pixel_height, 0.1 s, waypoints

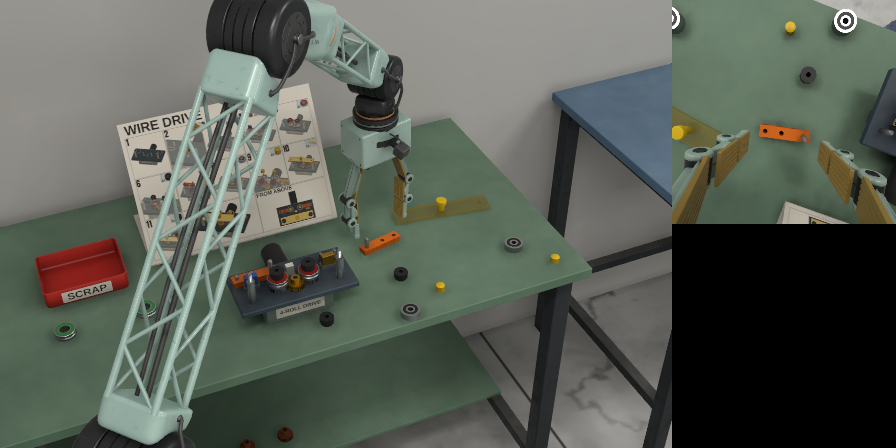R 42 1227 1602, 0 100 0, -83 0 -55, 108. Base. Camera 1298, -2 61 79, 100 4 0

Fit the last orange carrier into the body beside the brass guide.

R377222056500500500494 B500500500
